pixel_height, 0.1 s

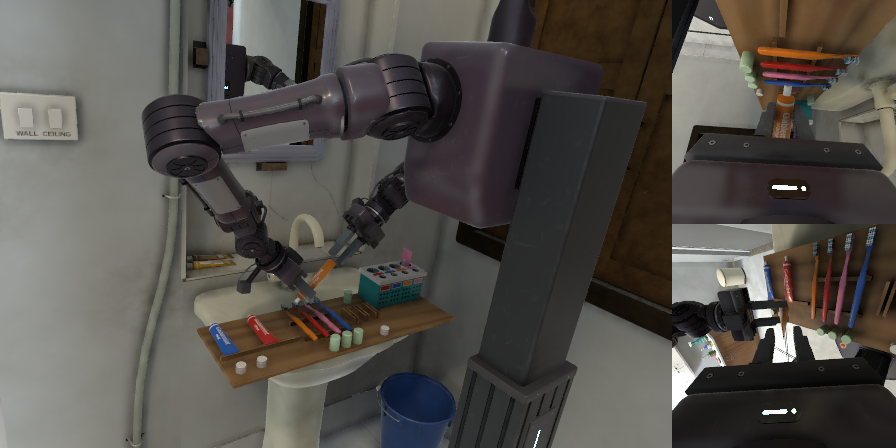R 52 410 1001, -59 71 -40, 58 71 40, 26. L -15 486 957, 58 71 40, -56 0 83, 24. Base. Camera 623, 4 31 95, 99 -11 0

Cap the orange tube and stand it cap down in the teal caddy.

R335257207504500501500 L305289137500500500498 B500500500
